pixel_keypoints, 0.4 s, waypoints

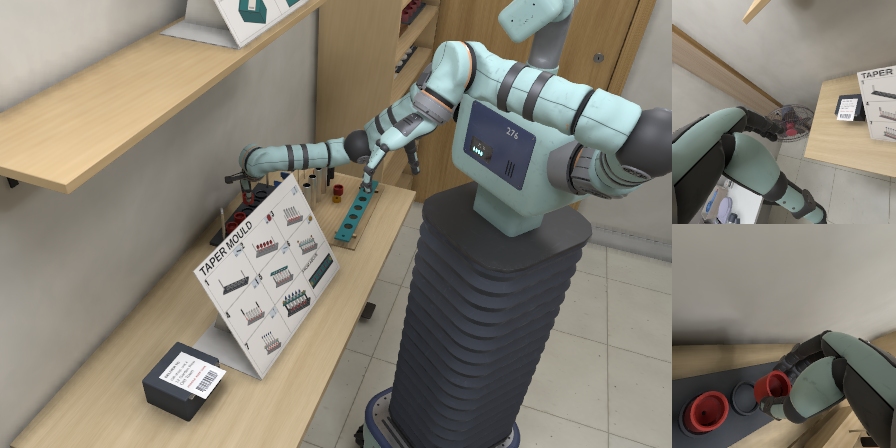R -263 -85 1712, -6 79 61, -29 -59 75, 25, tips 13 19 104, 19 57 105, 3 57 105. L 92 -78 952, -4 79 61, 86 -28 43, 81, tips 13 10 103, 18 -89 104, 3 -90 105. Base. Camera 1067, 5 -79 -61

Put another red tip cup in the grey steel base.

R409417509411472512409463506t501515496i499489497m500495498 L563330499579418499530439499 B500500500
